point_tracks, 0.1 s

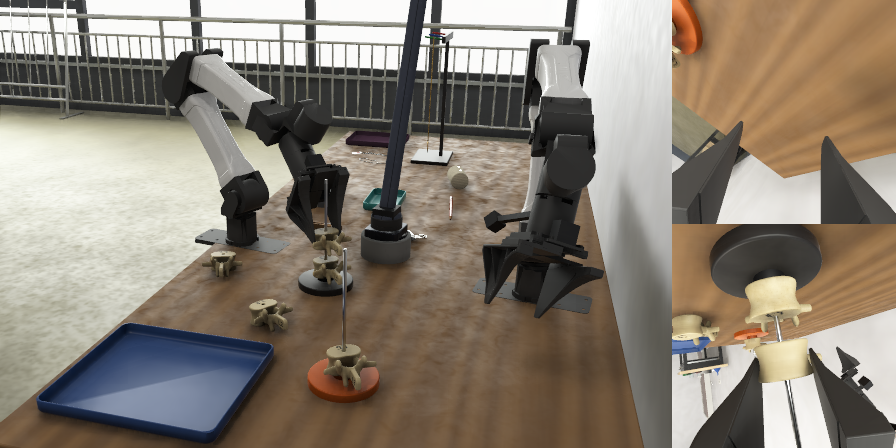R -20 21 1234, 37 77 -52, 89 -15 42, 47. L 245 108 955, -27 96 -9, 93 28 22, 75. Camera 538, 1 -94 -34
0: (300.4, 184.7, 1.296)
1: (306.8, 237.8, 1.221)
2: (340.6, 231.8, 1.248)
10: (534.0, 218.2, 0.966)
11: (543.1, 310.5, 0.965)
12: (482.4, 292.8, 0.944)

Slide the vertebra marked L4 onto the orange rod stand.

0: (300.4, 169.2, 1.286)
1: (307.8, 221.8, 1.211)
2: (339.9, 216.4, 1.238)
